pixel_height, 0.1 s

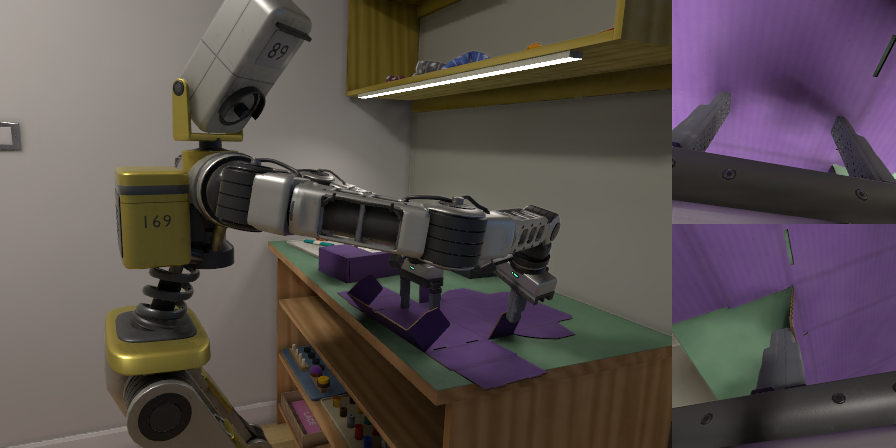R 365 333 905, 1 94 34, -42 -31 85, 0. L 203 385 1060, 0 100 0, -44 0 90, 100. Base. Camera 400, 0 17 99, 100 -2 0

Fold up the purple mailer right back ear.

R503310066507500504501 L417314003500499500501 B500500500
